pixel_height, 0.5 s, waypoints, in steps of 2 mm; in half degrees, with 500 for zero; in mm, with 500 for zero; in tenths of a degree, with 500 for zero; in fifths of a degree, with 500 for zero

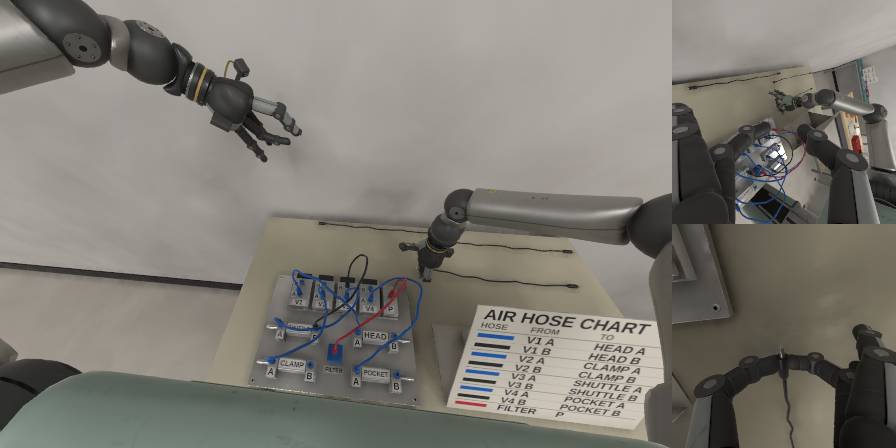R 284 669 375, 1 100 6, 12 -6 99, 5, tips 0 -13 128, 23 82 143, 0 10 130, -23 85 142. L -100 232 441, 78 61 14, 60 -67 -44, 30, tips 0 24 145, 23 -100 131, 0 -23 147, -23 -101 130. Base. Head 6 49. Camera 1555, 0 76 65, 100 0 0

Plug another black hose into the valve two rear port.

R419258470506460504495t500513492i500496501m500478484r500495502 L286134662500500500501t500501500i500497497m500500500r500499499 B501500500 E500499
